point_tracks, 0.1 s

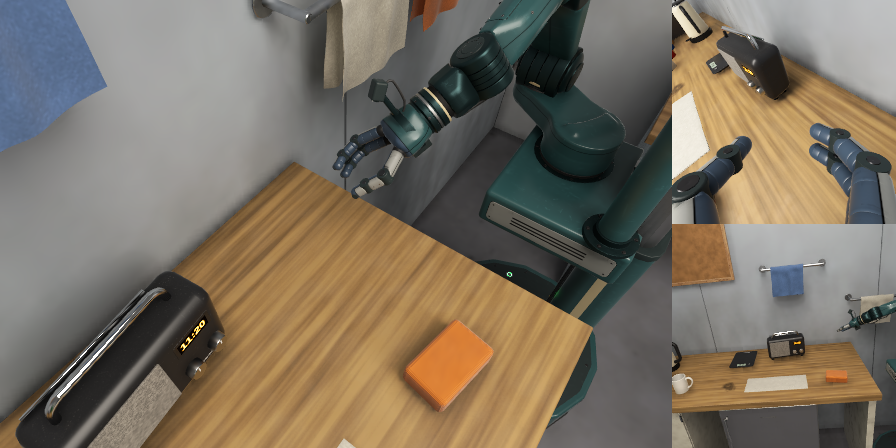R 22 -67 689, -76 62 18, -30 -58 76, 48, tips 0 -34 122, 10 28 123, -10 28 123. Camera 714, -1 -61 -79
0: (417.4, 119.5, 0.667)
1: (358.5, 188.4, 0.663)
2: (342.9, 163.9, 0.714)
3: (0.000, -0.034, 0.122)
4: (0.010, 0.028, 0.123)
5: (-0.010, 0.028, 0.123)

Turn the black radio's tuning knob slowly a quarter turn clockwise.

0: (405.7, 151.4, 0.644)
1: (340.5, 217.7, 0.651)
2: (333.0, 196.2, 0.696)
3: (0.000, -0.025, 0.122)
4: (0.010, 0.022, 0.123)
5: (-0.010, 0.022, 0.123)
